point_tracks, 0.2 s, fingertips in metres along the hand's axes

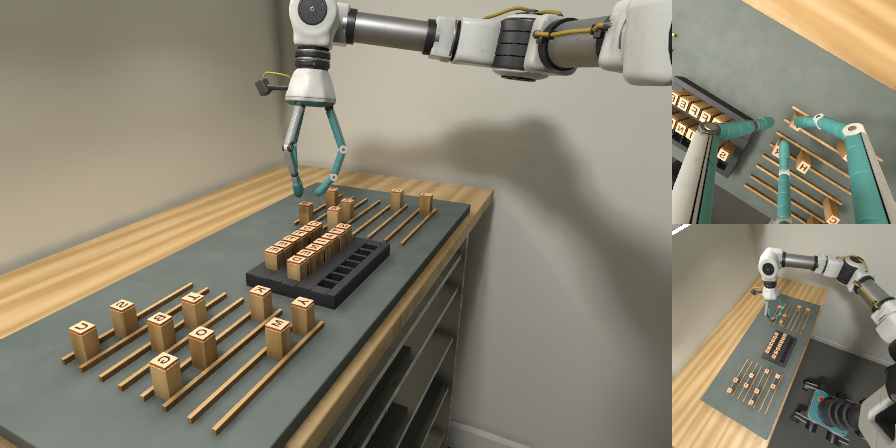R -54 -62 841, -7 97 22, 47 -17 87, 32, tips 0 -22 200, 19 12 200, -19 11 199. Base. Camera 339, -1 -93 -36
0: (308.5, 119.1, 0.814)
1: (297.1, 189.6, 0.819)
2: (312.3, 186.6, 0.863)
3 thumb: (0.000, -0.022, 0.200)
4 index: (0.019, 0.012, 0.200)
5 middle: (-0.019, 0.011, 0.199)
base: (0.000, 0.000, 0.000)

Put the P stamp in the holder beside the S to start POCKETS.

0: (309.4, 121.8, 0.833)
1: (298.0, 190.7, 0.838)
2: (313.1, 187.6, 0.883)
3 thumb: (0.000, -0.022, 0.199)
5 middle: (-0.020, 0.012, 0.200)
